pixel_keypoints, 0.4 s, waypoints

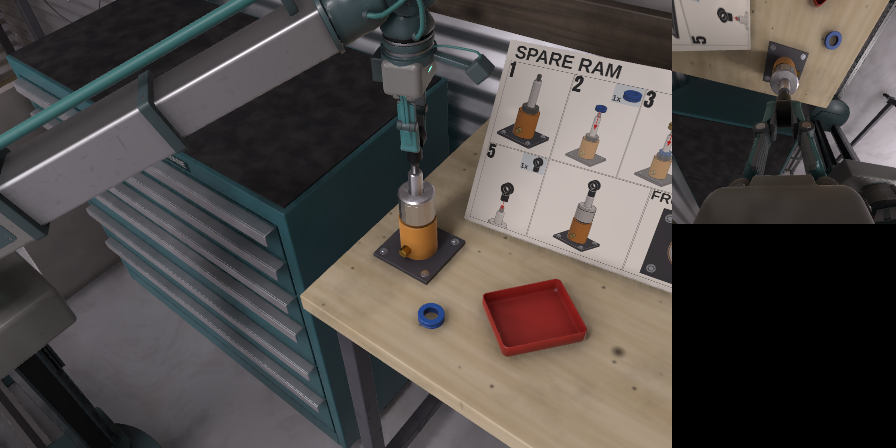R 109 -124 857, 13 70 70, -41 68 -60, 16. Base. Camera 1646, -13 -70 -70

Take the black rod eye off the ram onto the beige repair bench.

R629265466631374463623386476 B500500500
